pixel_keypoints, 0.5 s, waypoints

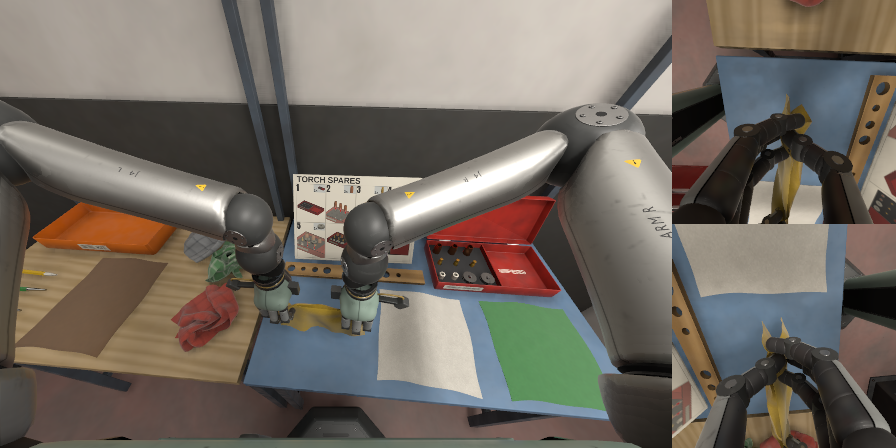R 48 225 533, 1 71 71, -12 70 -70, 0, tips 0 -7 144, 23 -9 139, 0 11 147, -23 -2 145. L -130 209 547, 0 70 71, 12 -71 69, 0, tips 0 7 144, 23 12 140, 0 -10 148, -23 2 143. Base. Head 0 45. Camera 672, 0 -70 -71

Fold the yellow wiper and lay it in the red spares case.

R522597466519631467519640476t500527482i500500500m500481492r500488494 L435582466445616472443628471t500475484i500501499m500521491r500509496 B500500500
